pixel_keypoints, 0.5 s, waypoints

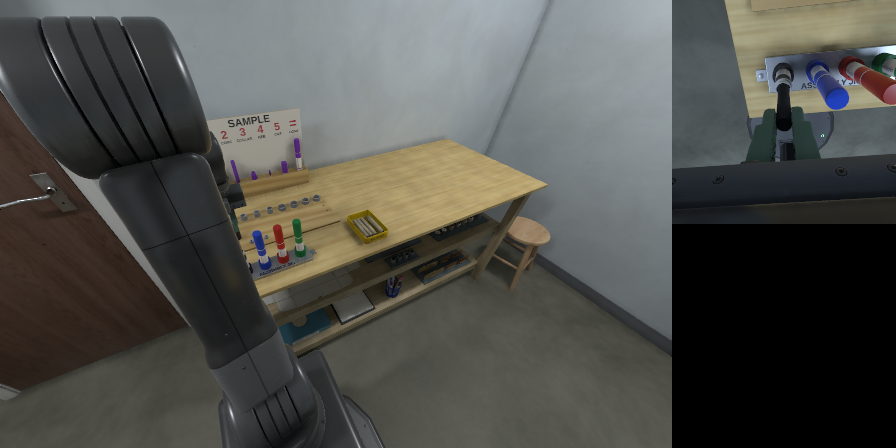R -290 12 675, 0 76 65, 90 -28 33, 14. Base. Camera 1471, 0 -76 -65

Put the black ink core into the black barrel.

R390485576398534570406530565 B500500500
